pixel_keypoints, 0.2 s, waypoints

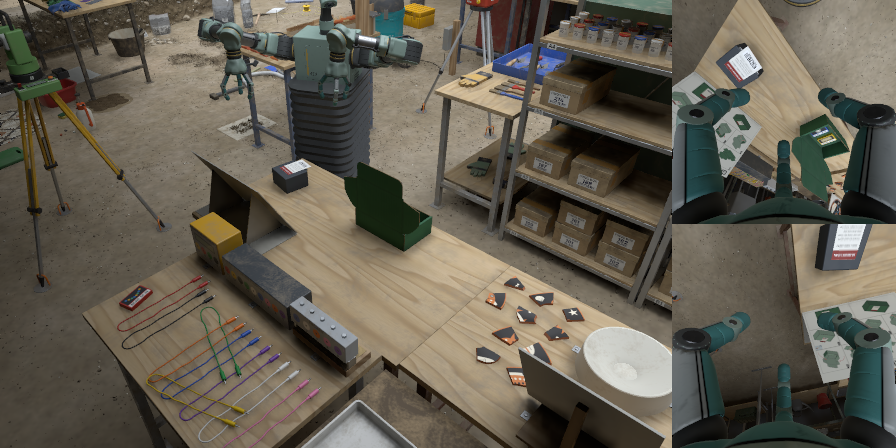R -400 -535 2222, 4 87 49, 5 48 -87, 85, tips 0 -51 147, 43 25 146, -44 25 146. L -7 -506 2152, -8 84 53, 83 -24 51, 86, tips 0 51 147, 44 -26 146, -44 -26 146. Base. Camera 2030, -4 -80 -60

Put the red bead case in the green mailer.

R399263500404301502402313497t500500500i500500500m500501500 L500266499507309498487313501t500500500i500500500m500500500 B506444564
